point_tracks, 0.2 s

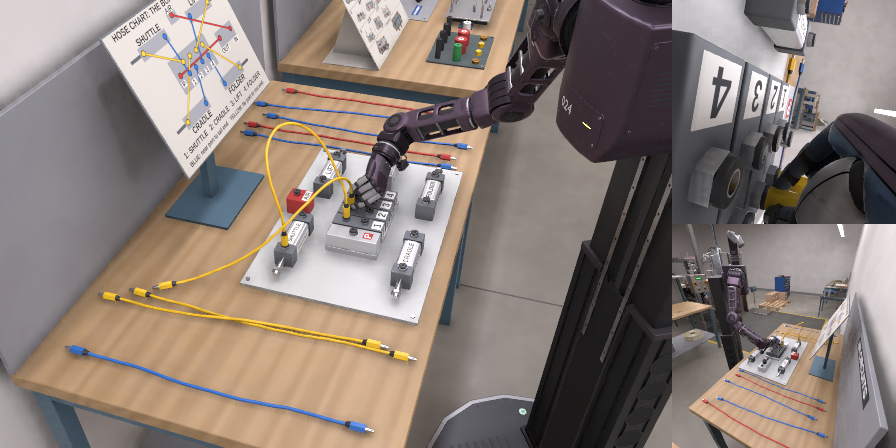R 37 -48 1478, -79 59 20, 22 56 -79, 1, tips 9 31 103, 13 51 105, 6 38 53, -8 37 46, -18 35 42. Base. Camera 1839, -1 -77 -64
0: (395.3, 168.7, 1.454)
1: (350.7, 198.8, 1.486)
2: (353.0, 203.9, 1.469)
3: (0.009, 0.031, 0.103)
4: (0.013, 0.051, 0.105)
5: (0.006, 0.038, 0.053)
6: (-0.008, 0.037, 0.046)
7: (-0.018, 0.035, 0.042)
base: (0.000, 0.000, 0.000)

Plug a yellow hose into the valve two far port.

0: (395.2, 169.1, 1.453)
1: (351.0, 199.5, 1.486)
2: (353.2, 204.4, 1.470)
3: (0.009, 0.030, 0.103)
4: (0.013, 0.050, 0.105)
